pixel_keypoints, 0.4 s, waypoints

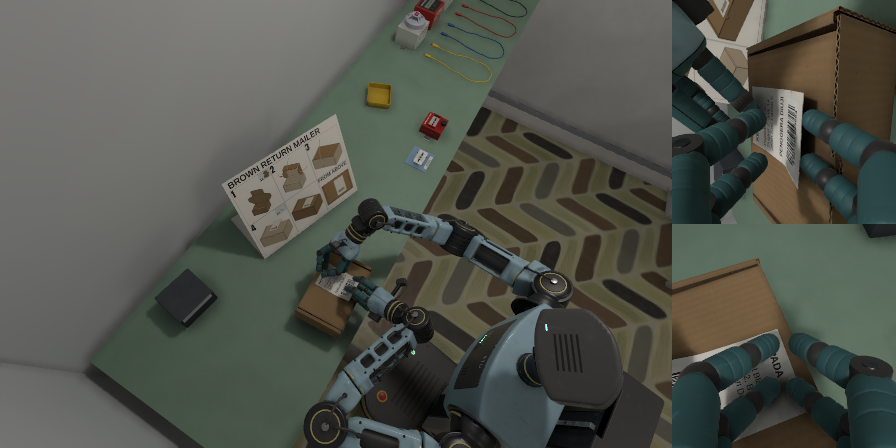R -31 133 1030, -58 72 37, -66 -69 29, 5, tips 18 -11 131, 19 11 131, -19 9 130, -19 -11 131. L 56 184 1010, -65 -27 71, 44 63 64, 24, tips 18 20 132, 19 -20 131, -19 -20 131, -19 21 131. Base. Camera 1094, 8 -45 -89

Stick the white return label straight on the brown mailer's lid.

R514517504491564503488558500t500500500i500500499m500516505r500501500 L548617488519595488514585494t500499499i500500500m500500500r500499500 B500500500
